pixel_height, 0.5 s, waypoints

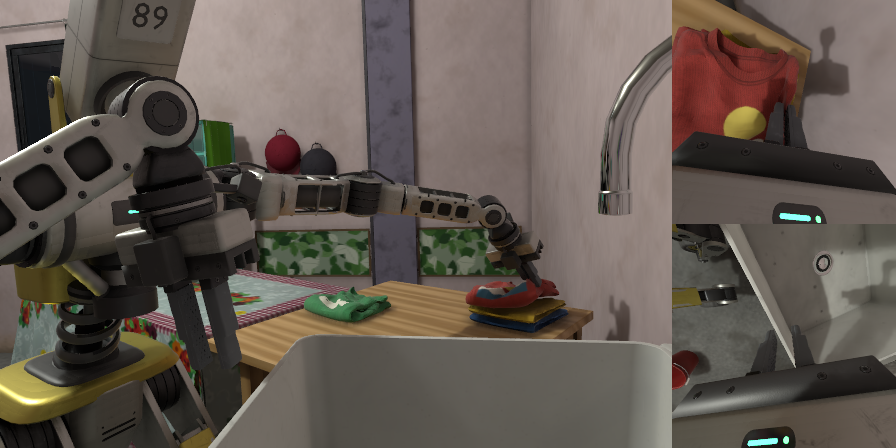R -116 167 467, 17 99 3, 91 -14 -39, 22. L 441 304 1227, 54 82 21, 71 -30 -64, 4. Base. Camera 400, -1 12 99, 100 5 0

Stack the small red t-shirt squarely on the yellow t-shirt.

R213352233500501500500 L537285086500500500498 B500500500
